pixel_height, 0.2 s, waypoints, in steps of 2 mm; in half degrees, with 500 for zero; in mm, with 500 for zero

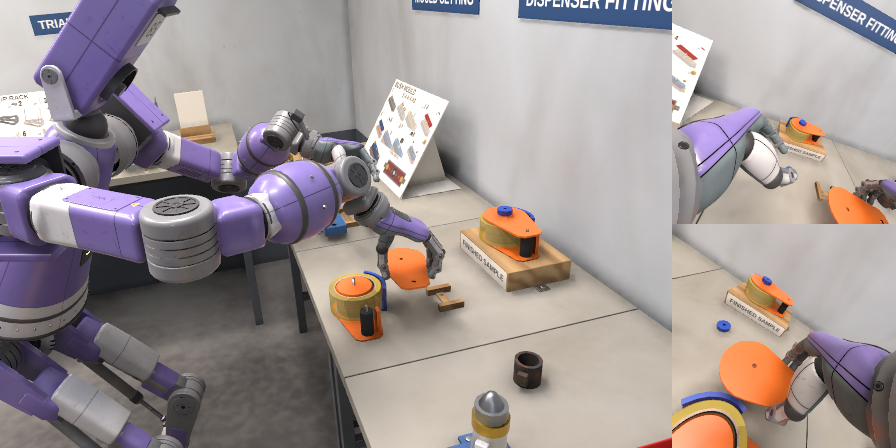R 91 491 839, 1 100 0, 99 -1 16, 67, tips 16 7 124, 21 91 125, 4 88 125, -12 84 122. L 34 395 1073, 45 57 -69, -84 0 -55, 14, tips 16 -26 125, 16 -68 126, 7 -43 74, -10 -40 66. Camera 1390, -3 42 91, 100 8 0

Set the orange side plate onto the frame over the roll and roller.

R378274449501495501485t501522498i500486500m500493499r500497500 L366178498500500500499t500500500i500500500m500500500r500500500
